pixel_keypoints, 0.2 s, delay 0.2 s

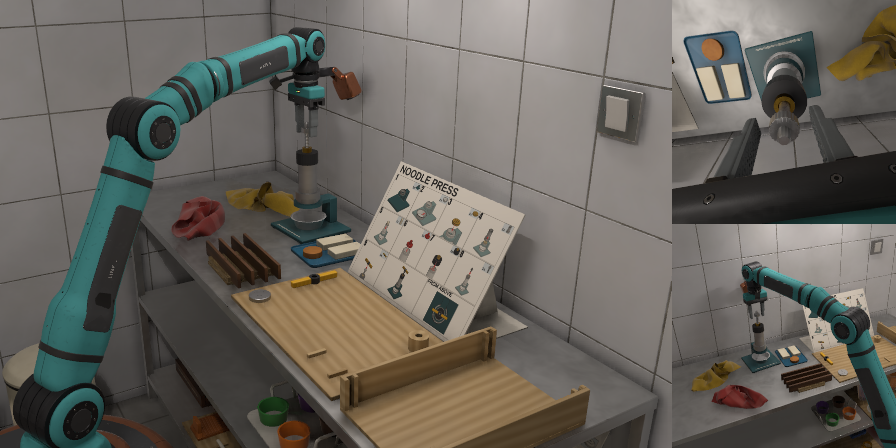R -78 -251 1935, 0 93 36, -57 -30 77, 52. Camera 767, 0 -93 -37

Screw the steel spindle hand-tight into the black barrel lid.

R469292500483359514457359486
